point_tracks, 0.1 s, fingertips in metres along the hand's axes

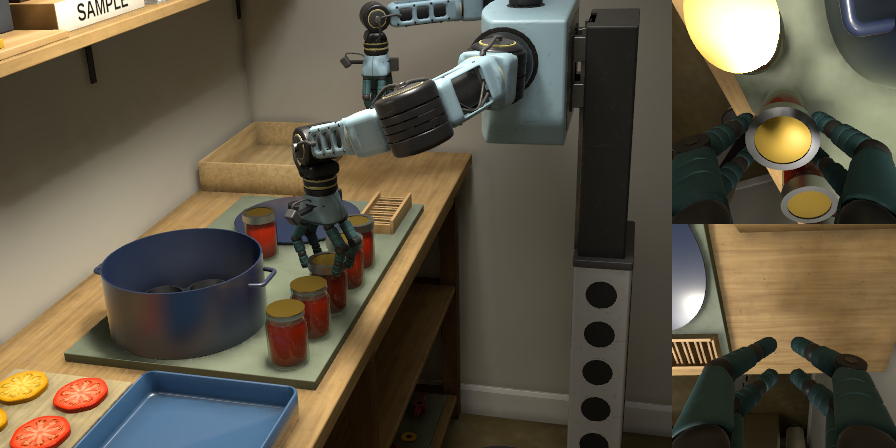R 105 -287 2249, 6 93 37, 31 -37 88, 13, tips 19 -14 131, 19 14 131, -19 14 131, -19 -14 131. L -16 66 1641, 7 92 37, -78 -18 60, 52, tips 21 33 130, 19 -36 131, -19 -35 131, -19 33 131. Base. Camera 777, -6 -93 -37
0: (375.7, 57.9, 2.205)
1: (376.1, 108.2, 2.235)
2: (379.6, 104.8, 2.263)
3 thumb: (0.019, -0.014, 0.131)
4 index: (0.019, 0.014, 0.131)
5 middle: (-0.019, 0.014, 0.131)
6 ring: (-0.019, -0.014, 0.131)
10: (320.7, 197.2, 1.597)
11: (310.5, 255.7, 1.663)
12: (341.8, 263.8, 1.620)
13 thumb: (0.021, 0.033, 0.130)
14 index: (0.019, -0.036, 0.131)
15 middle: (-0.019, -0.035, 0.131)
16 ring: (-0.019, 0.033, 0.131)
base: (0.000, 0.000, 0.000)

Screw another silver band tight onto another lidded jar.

0: (375.0, 58.0, 2.205)
1: (374.8, 108.9, 2.229)
2: (379.7, 104.2, 2.269)
3 thumb: (0.019, -0.026, 0.131)
4 index: (0.019, 0.025, 0.131)
5 middle: (-0.019, 0.026, 0.131)
6 ring: (-0.019, -0.026, 0.131)
10: (320.4, 198.3, 1.596)
11: (313.5, 257.6, 1.658)
12: (338.2, 264.2, 1.623)
13 thumb: (0.019, 0.015, 0.125)
14 index: (0.019, -0.007, 0.122)
15 middle: (-0.019, -0.007, 0.122)
16 ring: (-0.019, 0.006, 0.122)
